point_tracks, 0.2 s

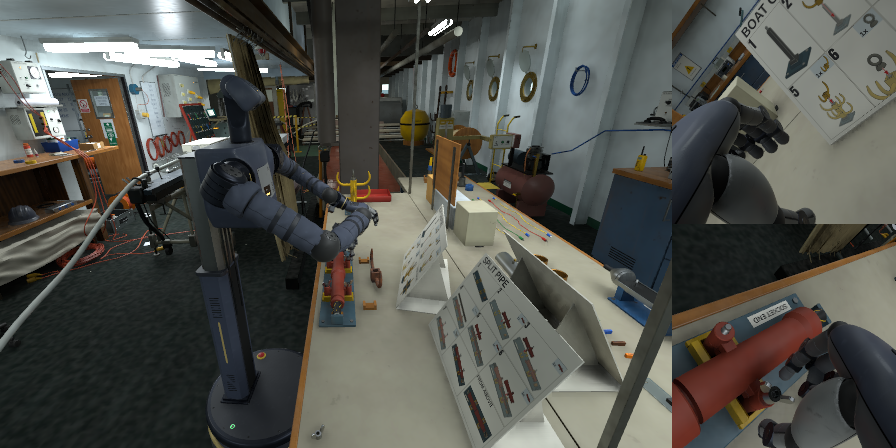R 52 131 1352, 6 94 33, -42 -28 86, 25, tips 15 19 125, 15 75 126, 6 43 74, -10 41 65, -22 40 58. L 145 7 1476, 44 82 38, -88 29 38, 63, tips 15 -8 124, 20 -86 125, 4 -86 125, -12 -87 121, -27 -88 110. Base. Camera 708, -3 -93 -37
0: (345.9, 227.3, 1.313)
1: (349.7, 255.8, 1.333)
2: (344.9, 252.0, 1.372)
3: (0.015, 0.019, 0.125)
4: (0.015, 0.075, 0.126)
5: (0.006, 0.043, 0.074)
6: (-0.010, 0.041, 0.065)
7: (-0.022, 0.040, 0.058)
10: (355.7, 202.7, 1.431)
11: (358.2, 227.1, 1.492)
12: (374.7, 221.8, 1.461)
13: (0.015, -0.008, 0.124)
14: (0.020, -0.086, 0.125)
15: (0.004, -0.086, 0.125)
16: (-0.012, -0.087, 0.121)
17: (-0.027, -0.088, 0.110)
base: (0.000, 0.000, 0.000)

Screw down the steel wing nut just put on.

0: (351.0, 227.5, 1.307)
1: (354.8, 256.2, 1.327)
2: (349.7, 252.4, 1.365)
4: (0.014, 0.074, 0.125)
5: (0.007, 0.043, 0.074)
6: (-0.010, 0.040, 0.066)
7: (-0.021, 0.040, 0.059)
10: (355.7, 202.7, 1.431)
11: (358.2, 227.2, 1.492)
12: (374.8, 221.8, 1.461)
13: (0.015, -0.007, 0.124)
15: (0.004, -0.086, 0.126)
16: (-0.012, -0.087, 0.122)
17: (-0.028, -0.091, 0.108)
